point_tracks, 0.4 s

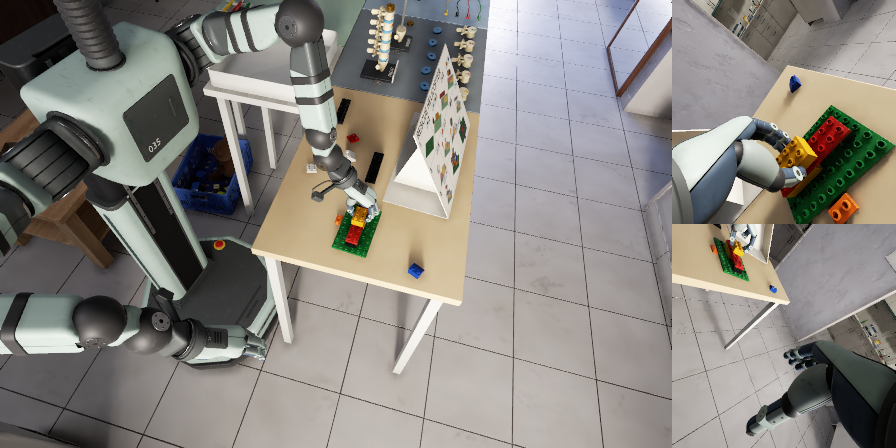R -192 237 751, -3 58 82, 98 -13 13, 81, tips 13 -10 103, 18 89 104, 3 90 105, -11 90 102. L 65 -24 1058, -2 55 83, -95 -28 16, 26, tips 13 -19 104, 20 -58 105, 5 -58 105, -8 -36 47. Base. Camera 908, 3 -57 -82
0: (220.4, 325.4, 0.653)
1: (206.0, 353.2, 0.745)
2: (260.2, 344.3, 0.758)
3: (0.013, -0.010, 0.103)
4: (0.018, 0.089, 0.104)
5: (0.003, 0.090, 0.105)
6: (-0.011, 0.090, 0.102)
10: (363.3, 185.3, 0.958)
11: (351.2, 211.5, 1.061)
12: (367.9, 216.3, 1.054)
13: (0.013, -0.019, 0.104)
14: (0.020, -0.058, 0.105)
15: (0.005, -0.058, 0.105)
16: (-0.008, -0.036, 0.047)
base: (0.000, 0.000, 0.000)

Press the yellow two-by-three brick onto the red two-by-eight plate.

0: (220.3, 325.3, 0.653)
1: (206.0, 353.1, 0.745)
2: (260.2, 344.2, 0.758)
10: (362.6, 186.1, 0.961)
11: (353.5, 213.1, 1.063)
12: (364.7, 216.4, 1.057)
13: (0.015, -0.040, 0.098)
14: (0.019, -0.047, 0.102)
15: (0.005, -0.047, 0.101)
